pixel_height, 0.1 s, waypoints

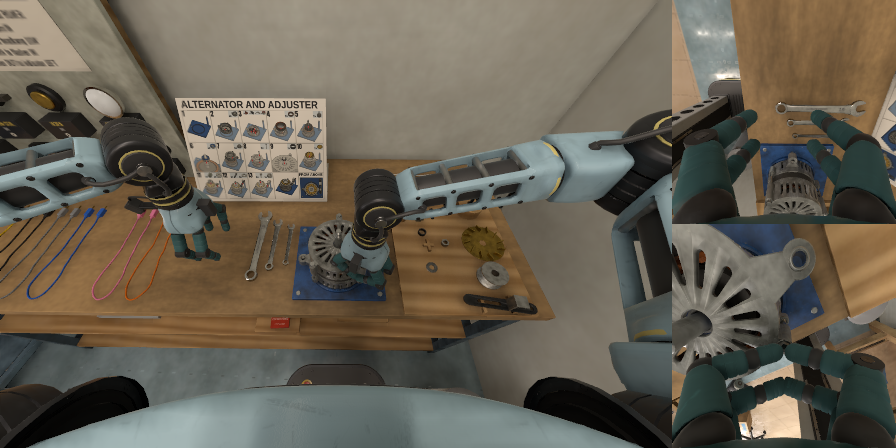R 51 469 203, -4 100 -7, 87 0 -49, 0, tips 19 -8 109, 19 9 108, -19 5 107, -19 -5 107. L -258 414 254, 0 100 1, 1 -1 100, 55, tips 19 35 132, 19 -36 131, -19 -35 131, -19 35 131. Base. Head 0 54. Camera 578, 0 81 58, 100 0 0

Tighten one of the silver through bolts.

R358273107500508501499t500514488i500479479m500483483r500517483 L211239164500500499499t500501500i500500500m500501500r500500500 B500500500 E500500
